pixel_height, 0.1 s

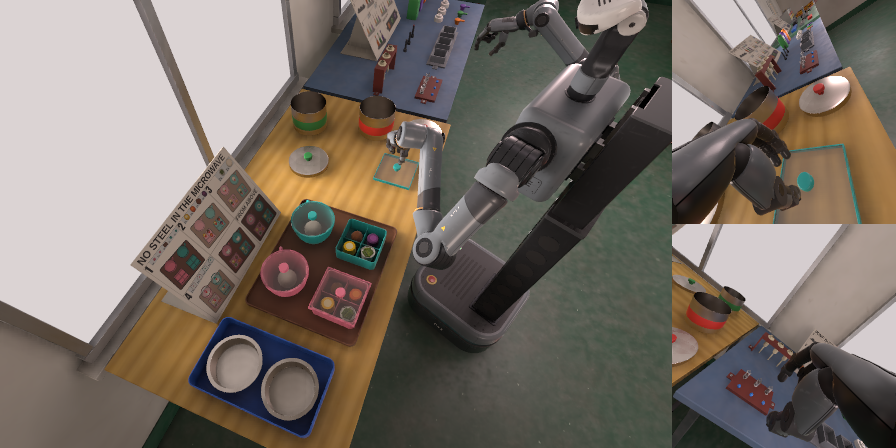R 566 790 1338, -23 97 10, -89 -25 37, 26, tips 17 17 123, 26 76 125, 6 43 74, -13 41 66. L 214 938 920, 0 100 1, 16 1 -99, 38, tips 17 -19 124, 26 -74 125, 6 -74 125, -13 -41 67. Base. Camera 1026, -1 83 56, 100 1 0

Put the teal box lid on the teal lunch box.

R484048236500500500501t500500500i500500500m500500500r500500500 L397155083500500500499t500500500i501500500m500499500r500500500 B500500500
